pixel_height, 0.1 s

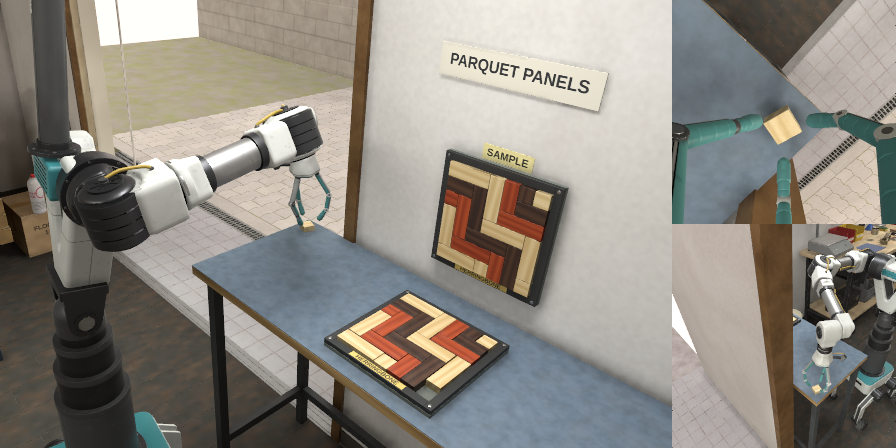R -45 755 1506, 8 99 8, 53 -11 84, 54, tips 0 -33 199, 29 17 199, -29 16 199. Base. Camera 797, 2 46 89, 100 -5 0

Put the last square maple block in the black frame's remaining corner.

R306220029500500500496t500503499i496498500m504498499 B500500500
